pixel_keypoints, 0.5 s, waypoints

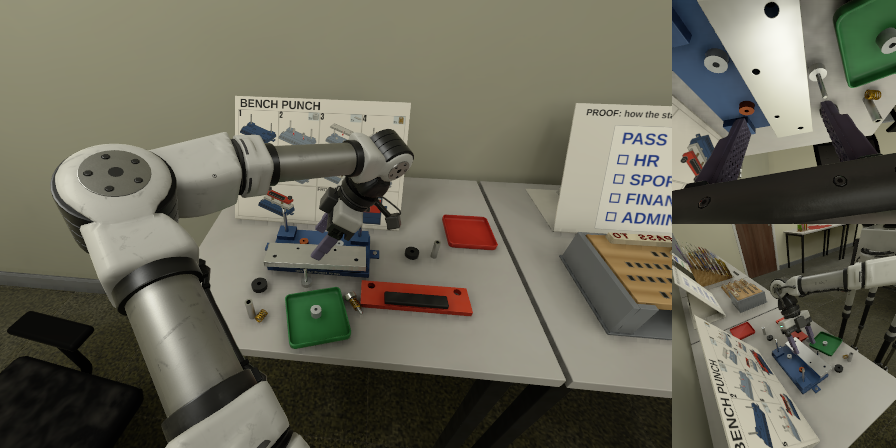R -32 32 631, -52 63 58, -6 65 -76, 70. Base. Head 5 40. Camera 515, 0 -77 -64

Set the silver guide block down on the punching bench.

R514491550486523543482569548 B500500500 E500500
